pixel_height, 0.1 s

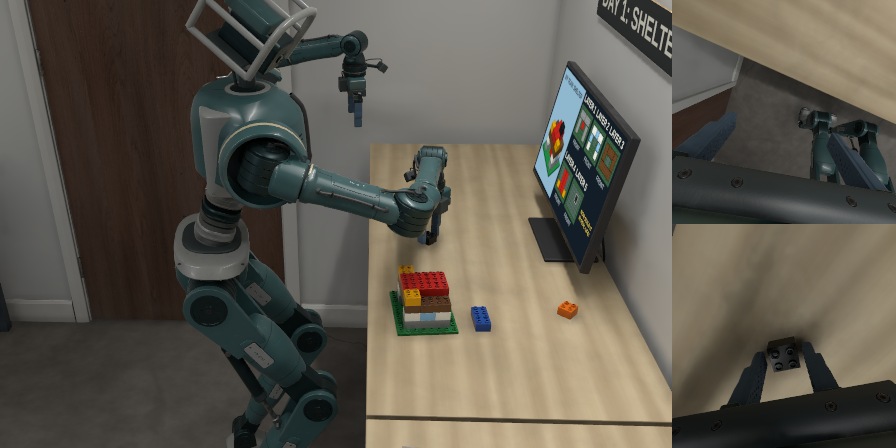R 225 913 1641, 0 100 0, 70 0 72, 44. L 47 732 2025, 1 100 0, 13 0 -99, 110. Base. Camera 934, 0 47 88, 100 1 0

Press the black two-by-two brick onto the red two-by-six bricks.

R427234021500500500500 L354114202 B500500500
